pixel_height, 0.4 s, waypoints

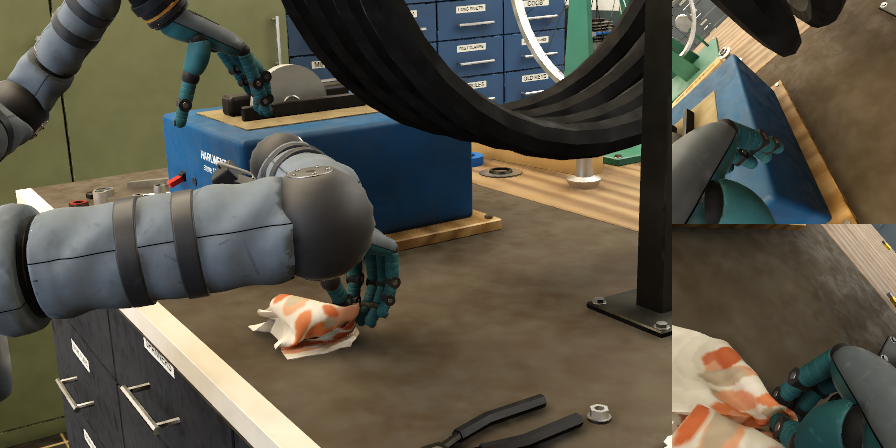R -5 384 1011, 1 100 1, 64 -2 77, 0, tips 17 49 121, 24 58 126, 5 53 124, -12 49 122, -28 51 110. L -153 182 1223, 0 100 0, -88 0 -47, 96, tips 15 12 123, 21 -106 124, 4 -106 125, -13 -107 122, -28 -104 102. Camera 420, -1 27 96, 100 5 0

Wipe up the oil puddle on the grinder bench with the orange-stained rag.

R417333031500500500500t504528482i495476488m500490495l500500500 L223112237500500500500
